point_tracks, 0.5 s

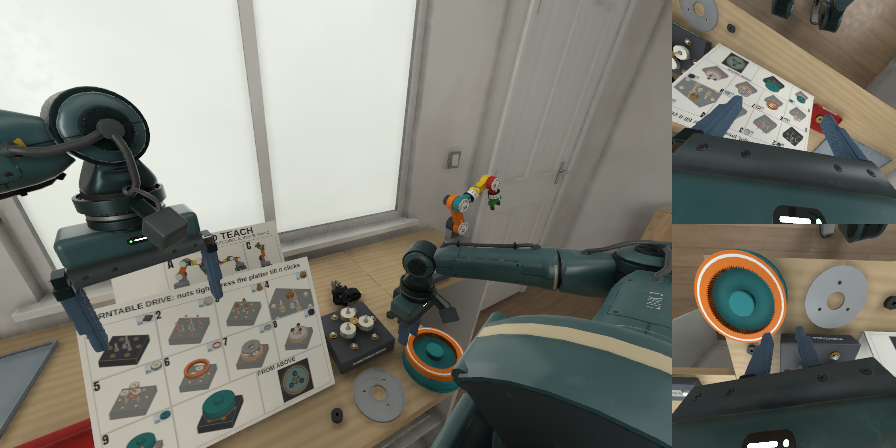R 170 259 578, 0 91 41, -75 27 -61, 32. L -210 105 302, 0 91 40, -74 27 -62, 110. Base. Camera 574, 0 -91 -40
0: (414.2, 293.0, 0.528)
1: (413.5, 327.8, 0.594)
2: (400.9, 339.8, 0.562)
10: (130.6, 218.7, 0.254)
11: (92.1, 338.8, 0.262)
12: (218.1, 286.1, 0.342)
base: (0.000, 0.000, 0.000)

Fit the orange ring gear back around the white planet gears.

0: (437.8, 320.5, 0.500)
1: (431.7, 352.5, 0.569)
2: (425.6, 370.2, 0.530)
10: (130.8, 218.7, 0.253)
11: (92.2, 338.8, 0.262)
12: (218.3, 286.1, 0.342)
